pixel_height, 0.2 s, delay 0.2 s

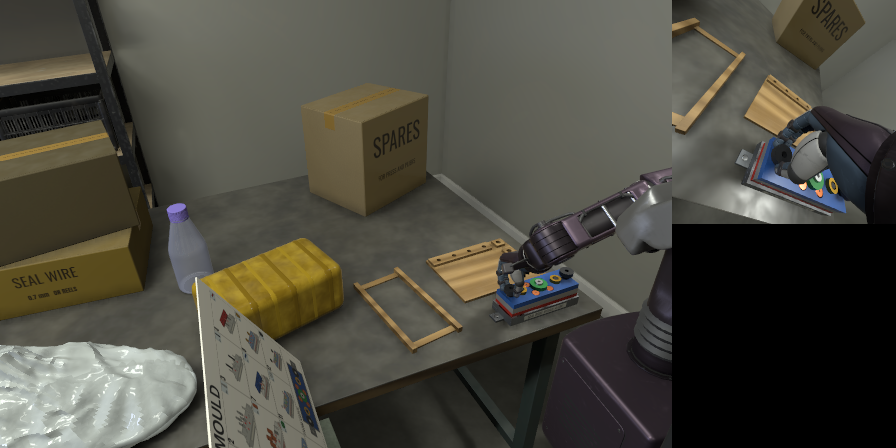R 321 667 792, -1 100 0, -16 0 99, 17, tips 3 23 103, 20 49 105, 6 56 105, -8 35 48, -18 35 43. Base. Camera 741, -4 52 85, 100 7 0

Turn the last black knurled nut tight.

R507287074500526500483t521534484i497486494m498481491r499502499l500500500 B500500500
